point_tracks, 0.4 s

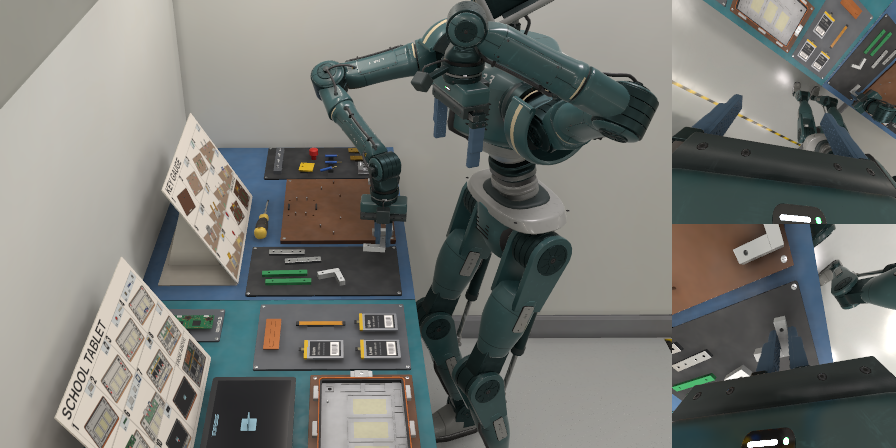R 116 43 1923, 1 85 53, 99 5 -9, 13. L 204 -135 1322, 0 85 53, -34 -50 80, 110. Base. Camera 1109, 0 -85 -53
0: (383.1, 198.2, 1.860)
1: (375.3, 239.8, 1.924)
2: (388.5, 240.5, 1.921)
10: (460.7, 77.1, 1.258)
11: (437.7, 128.5, 1.374)
12: (473.4, 160.2, 1.270)
base: (0.000, 0.000, 0.000)

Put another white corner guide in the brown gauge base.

0: (354.3, 186.4, 1.900)
1: (351.2, 226.2, 1.969)
2: (356.5, 229.4, 1.957)
10: (460.5, 77.0, 1.258)
11: (437.6, 128.4, 1.374)
12: (473.3, 160.1, 1.270)
